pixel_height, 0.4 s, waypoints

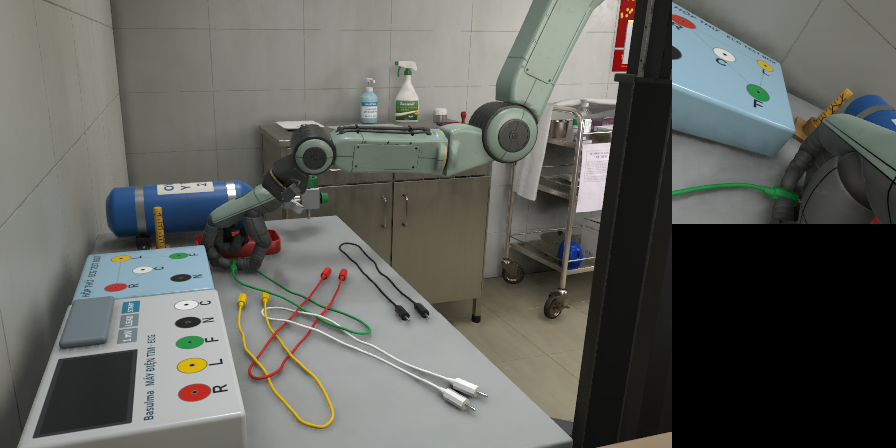R -186 383 991, -9 100 -2, -99 -9 15, 1, tips 23 40 128, 25 68 130, 8 53 85, -13 48 75. Base. Camera 385, 0 29 96, 100 0 0

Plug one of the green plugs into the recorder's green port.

R232265010500500500499t500502499i501497499m500500495r500501496
